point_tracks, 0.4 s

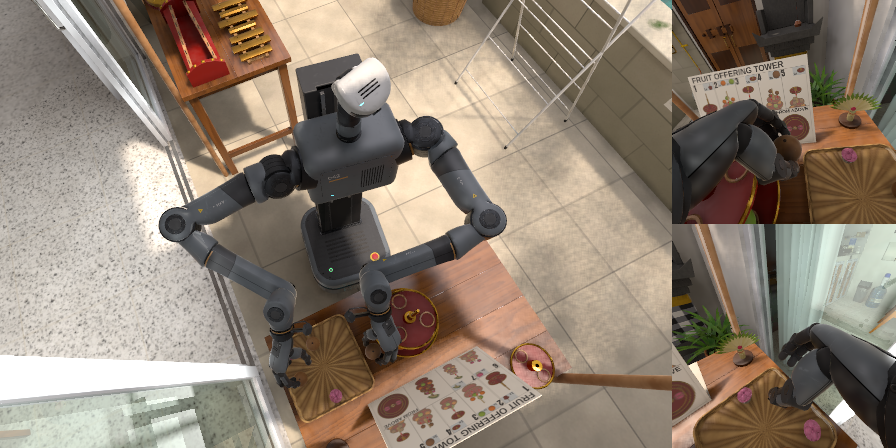R -99 417 1033, 50 59 63, -56 78 -29, 45, tips 16 16 123, 26 78 125, 6 77 124, -13 40 67. L 108 362 1046, -28 60 75, -68 -67 29, 37, tips 17 -19 123, 26 -74 124, 6 -73 125, -13 -42 57. Base. Camera 1335, -3 -37 -93
0: (274.3, 354.9, 0.957)
1: (306.6, 360.3, 1.043)
2: (293.0, 380.9, 1.024)
3: (0.016, 0.016, 0.123)
4: (0.026, 0.078, 0.125)
5: (0.006, 0.077, 0.124)
6: (-0.013, 0.040, 0.067)
10: (389.2, 333.6, 0.957)
11: (365.7, 341.8, 1.055)
12: (380.0, 357.2, 1.038)
13: (0.017, -0.019, 0.123)
14: (0.026, -0.074, 0.124)
15: (0.006, -0.073, 0.125)
16: (-0.013, -0.042, 0.057)
base: (0.000, 0.000, 0.000)

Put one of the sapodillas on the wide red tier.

0: (274.3, 354.7, 0.958)
1: (306.6, 360.1, 1.043)
2: (292.9, 380.8, 1.024)
3: (0.017, 0.015, 0.123)
4: (0.027, 0.078, 0.125)
5: (0.006, 0.078, 0.124)
10: (423.1, 334.8, 0.901)
11: (397.5, 344.9, 0.998)
12: (409.0, 356.9, 0.986)
13: (0.018, -0.030, 0.122)
14: (0.025, -0.068, 0.123)
15: (0.006, -0.067, 0.123)
